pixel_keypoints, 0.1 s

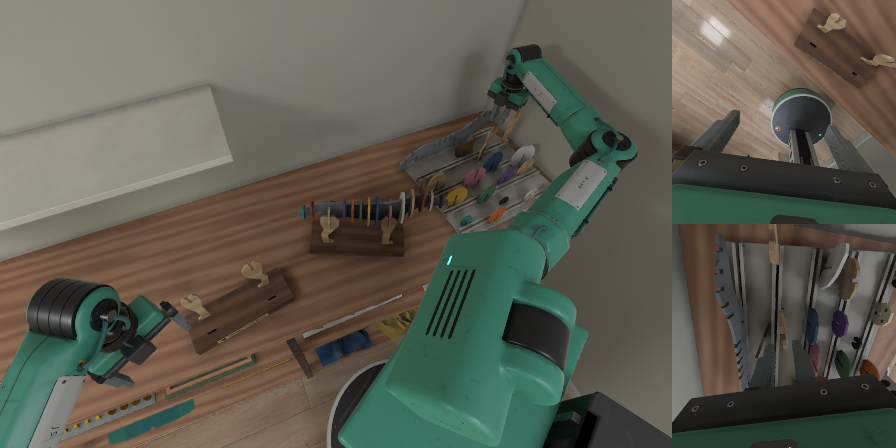R 536 -349 1156, 4 55 83, 64 63 -44, 22. L -312 221 604, 5 55 83, 62 -67 41, 110. Base. Camera 994, -4 -55 -83

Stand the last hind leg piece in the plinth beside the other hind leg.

R672298505653339505664349505 L282657500350645500288736500 B500500500
